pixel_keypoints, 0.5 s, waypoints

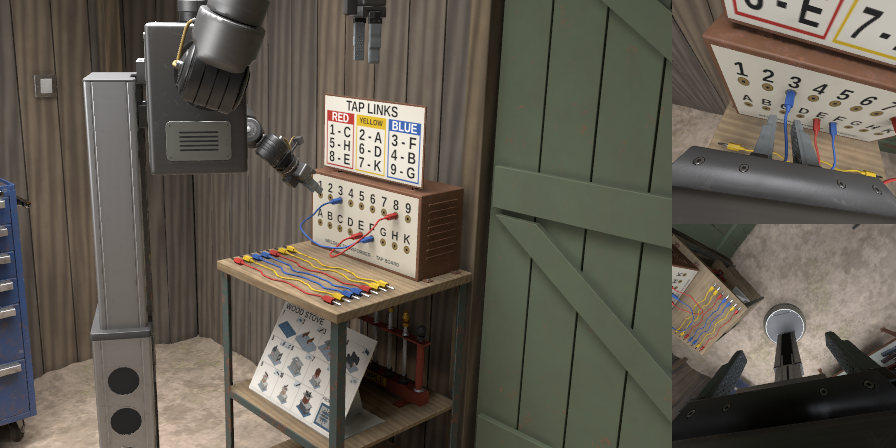R 60 -333 1510, -2 97 26, 21 25 -94, 110. L -62 -106 2286, 57 49 66, 66 21 -72, 21. Base. Camera 1510, 2 -97 -26

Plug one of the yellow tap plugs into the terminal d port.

R531155500 L427443486450474497441471491 B500500500
